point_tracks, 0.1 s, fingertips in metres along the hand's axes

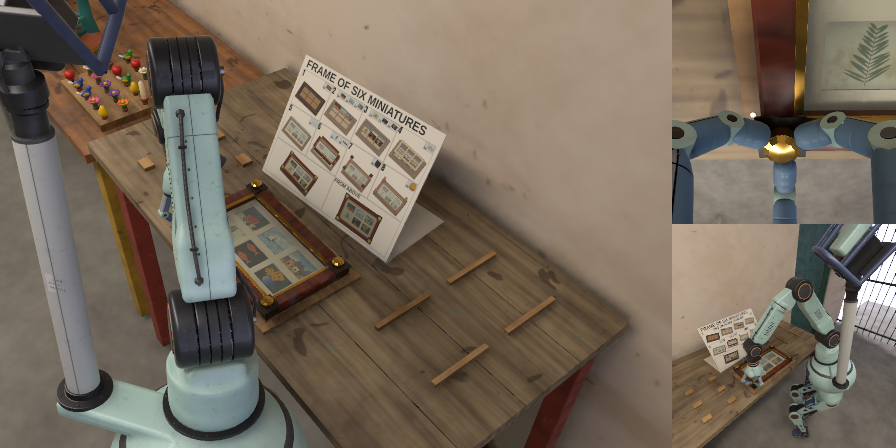R -320 -16 1513, -2 72 69, 12 69 -71, 21, tips 0 -20 132, 15 8 132, -16 10 133. Base. Camera 1075, 1 -72 -69
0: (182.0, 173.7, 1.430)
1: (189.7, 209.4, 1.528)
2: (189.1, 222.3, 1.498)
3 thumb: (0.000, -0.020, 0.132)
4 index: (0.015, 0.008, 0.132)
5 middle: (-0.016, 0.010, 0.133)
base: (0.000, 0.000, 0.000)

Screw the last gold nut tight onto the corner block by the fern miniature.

0: (181.9, 173.1, 1.430)
1: (191.6, 211.5, 1.522)
2: (187.0, 219.5, 1.503)
3 thumb: (0.000, -0.017, 0.131)
4 index: (0.011, 0.007, 0.130)
5 middle: (-0.011, 0.007, 0.130)
